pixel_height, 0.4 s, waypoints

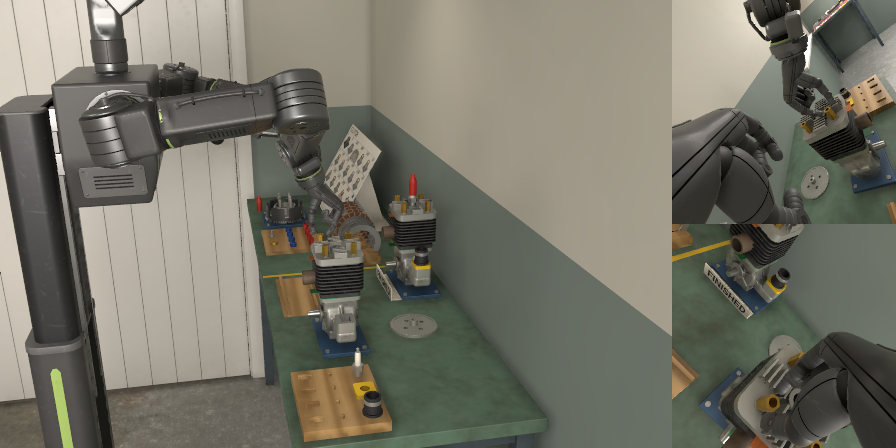R -42 531 1443, -23 97 -7, 93 24 28, 11, tips 12 23 105, 12 56 105, 6 36 57, -8 33 52, -18 33 47. L -82 463 1632, 17 95 -26, -51 31 80, 18, tips 14 -18 90, 14 -60 91, 5 -36 62, -8 -34 55, -18 -32 50. Base. Camera 776, -1 34 94, 100 2 0

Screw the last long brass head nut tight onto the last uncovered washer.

R320229245500383500501t500499500i500500500m500500503r500500504l500500503 L304176313500500500501t500500500i500500500m500500500r500500500l501500500 B500500500
